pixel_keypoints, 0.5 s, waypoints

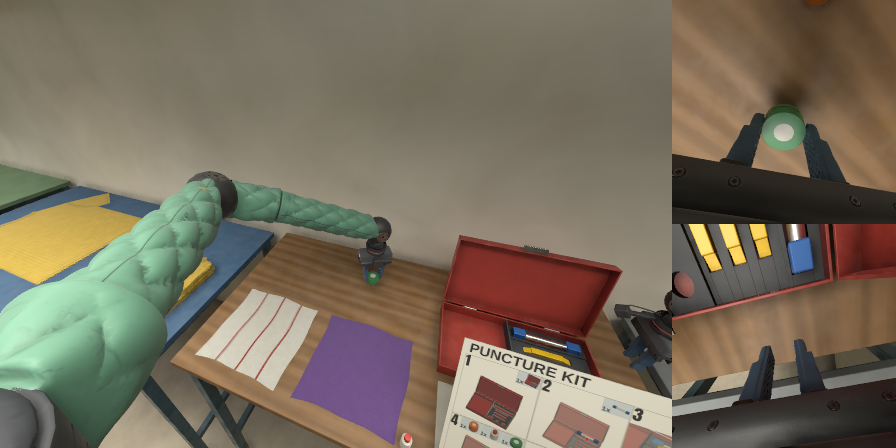R 760 345 668, 0 83 56, 36 -53 77, 24. L 138 191 975, 0 83 57, 99 -9 13, 45. Base. Camera 756, 0 -83 -56

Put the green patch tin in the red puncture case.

R828658500799712500791688500 L586556340587598347570597356 B500500500
